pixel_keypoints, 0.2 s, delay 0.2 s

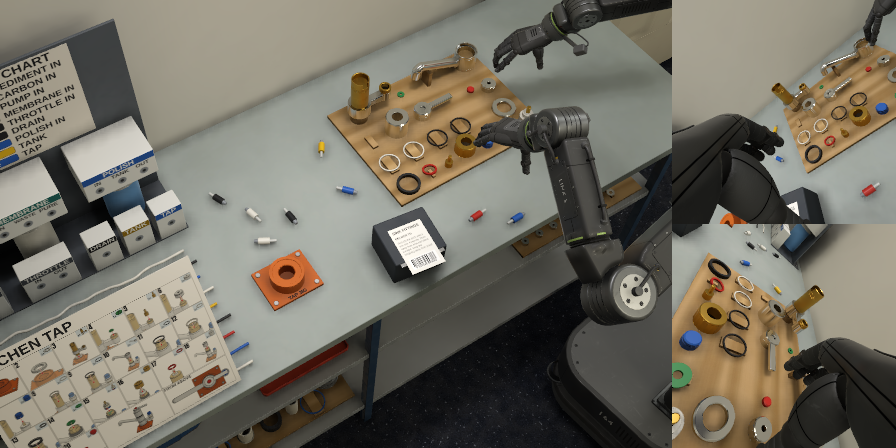R 417 -359 1981, -6 48 88, -99 5 -9, 81, tips 13 -10 103, 18 89 104, 3 90 105, -11 90 102, -24 88 86. L 323 -133 1643, 0 55 83, 65 64 -42, 81, tips 13 10 103, 18 -89 104, 3 -90 105, -11 -90 102, -24 -88 86. Base. Camera 1597, 1 -55 -83

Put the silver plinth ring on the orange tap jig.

R694215505706271501662273504t500500500i500500500m500500500r500500500l500500500 L680331500688418500649370500
